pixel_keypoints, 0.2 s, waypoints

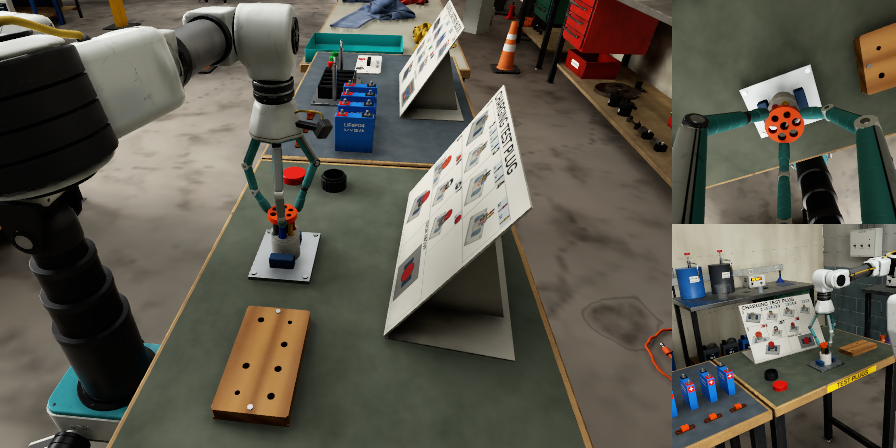R -92 -22 779, -1 81 59, -83 33 -46, 46, tips 0 -28 199, 25 15 199, -26 16 199. Base. Camera 545, 0 -81 -59

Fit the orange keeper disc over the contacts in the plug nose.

R444389506461475501435488510t500512497i482489495m517489495 B500499500
